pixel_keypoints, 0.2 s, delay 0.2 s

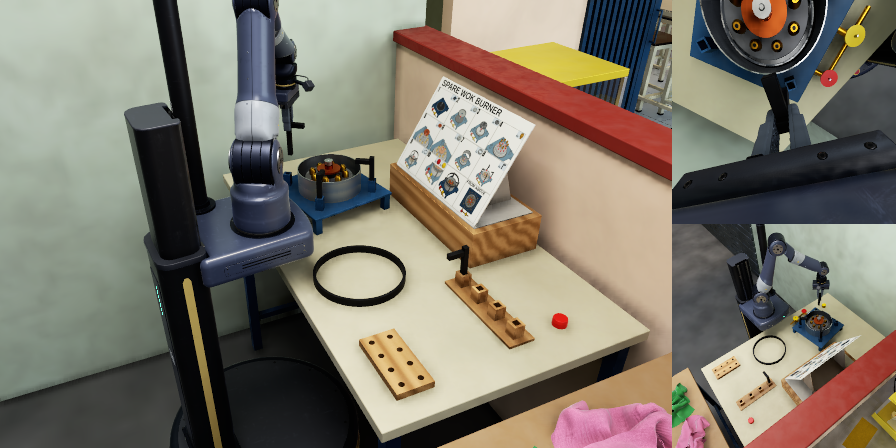R -144 -299 1832, 3 85 52, -25 51 -82, 14. Base. Camera 965, -2 -85 -53

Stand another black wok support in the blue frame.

R447316520451370516449373522 B500500500
